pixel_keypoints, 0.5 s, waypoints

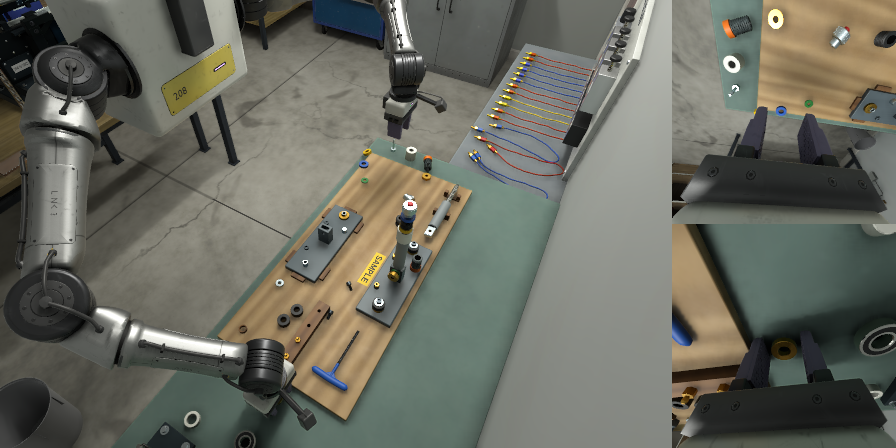R -124 352 817, 1 63 77, -52 67 -54, 40. L 172 -263 1100, 1 64 77, -52 66 -54, 40. Base. Camera 865, -1 -64 -77

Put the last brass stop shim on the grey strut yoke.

R431725500445743492433767507 L566298500 B500500500
